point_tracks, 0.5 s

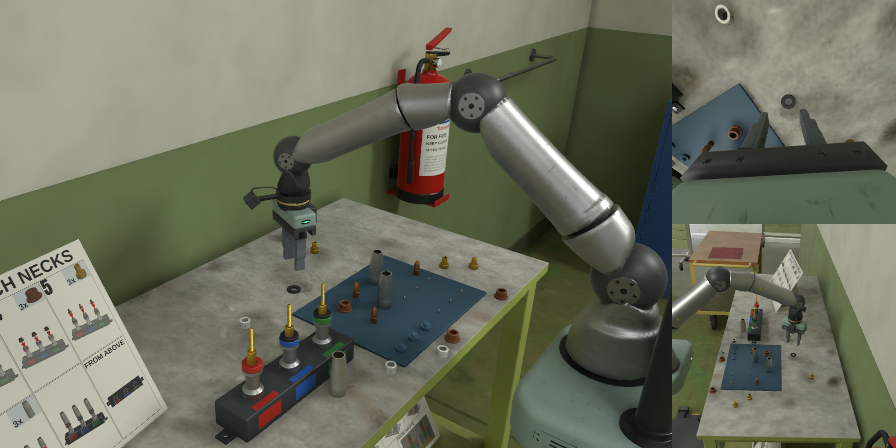R -87 72 1326, -2 91 42, -47 -38 80, 44. Base. Camera 1525, 2 -91 -42
0: (292.6, 204.2, 1.276)
1: (299.6, 264.2, 1.301)
2: (286.6, 251.3, 1.352)
base: (0.000, 0.000, 0.000)

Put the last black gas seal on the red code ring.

0: (293.0, 224.5, 1.304)
1: (299.6, 282.8, 1.329)
2: (287.0, 269.3, 1.380)
